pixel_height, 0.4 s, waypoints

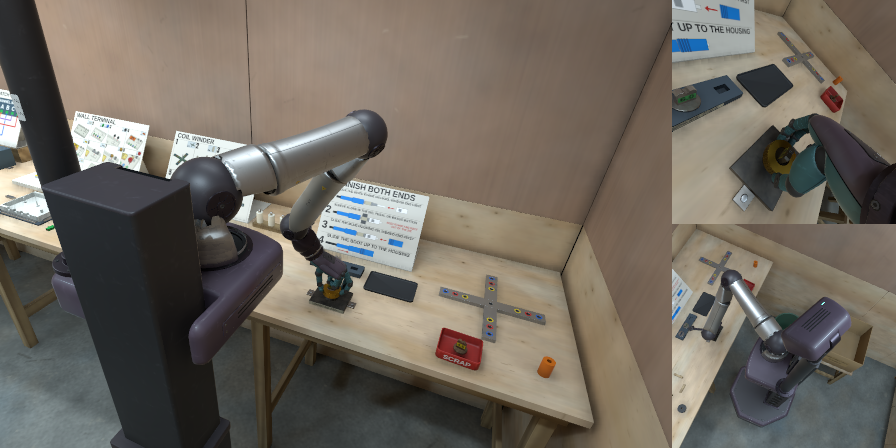R 37 742 912, 0 100 0, 100 0 -9, 44, tips 10 18 124, 26 76 125, 5 77 125, -10 43 56, -22 42 51. Base. Camera 786, 3 50 87, 100 -7 0

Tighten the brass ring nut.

R331287045500520501482t517532491i495483496m500483495r500500499l500500500 B500500500
